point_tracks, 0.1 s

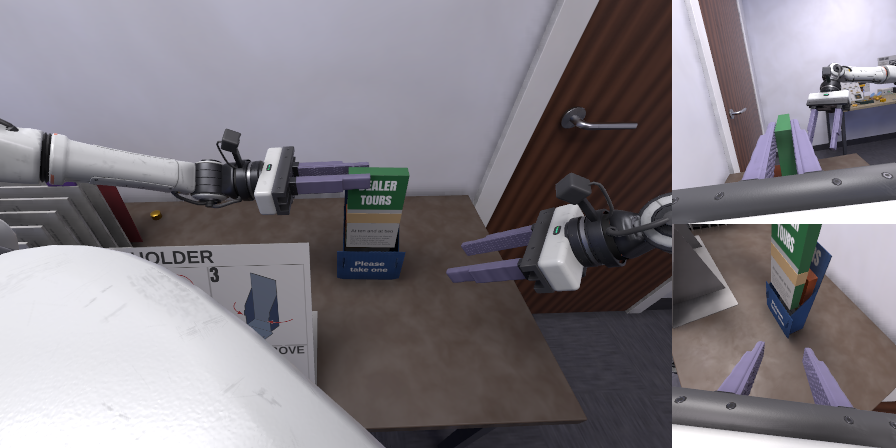R 219 64 521, -54 24 80, 59 -58 57, 60. L 44 -81 504, 100 -4 -6, -1 71 -70, 22. Base. Head 40 45. Camera 1342, 0 -71 -71
0: (538.9, 247.9, 0.425)
1: (454.6, 275.9, 0.498)
2: (470.8, 245.7, 0.544)
10: (289.8, 177.6, 0.511)
11: (362.1, 182.2, 0.490)
12: (360.9, 167.0, 0.519)
base: (0.000, 0.000, 0.000)
head: (0.697, 0.786)

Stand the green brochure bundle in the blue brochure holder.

0: (539.0, 248.0, 0.425)
1: (454.7, 276.0, 0.498)
2: (470.8, 245.7, 0.544)
10: (291.4, 190.5, 0.529)
11: (360.9, 191.4, 0.515)
12: (360.3, 183.7, 0.529)
